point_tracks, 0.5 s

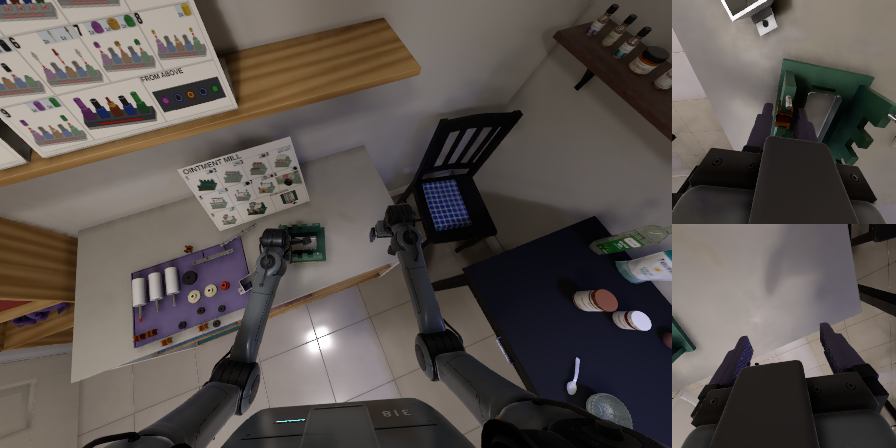R 189 51 863, 0 36 93, 100 -6 2, 94. L -182 125 873, 1 37 93, -6 -93 37, 31. Base. Camera 940, 0 -36 -93
0: (391.3, 225.4, 0.751)
1: (369.3, 237.2, 0.862)
2: (398.7, 235.5, 0.864)
10: (281.2, 246.8, 0.761)
11: (288.4, 248.7, 0.882)
12: (288.2, 261.6, 0.863)
base: (0.000, 0.000, 0.000)

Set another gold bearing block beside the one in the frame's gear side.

0: (391.2, 225.3, 0.751)
1: (369.2, 237.2, 0.862)
2: (398.6, 235.5, 0.864)
10: (270.3, 246.2, 0.709)
11: (279.4, 247.7, 0.830)
12: (279.2, 262.5, 0.810)
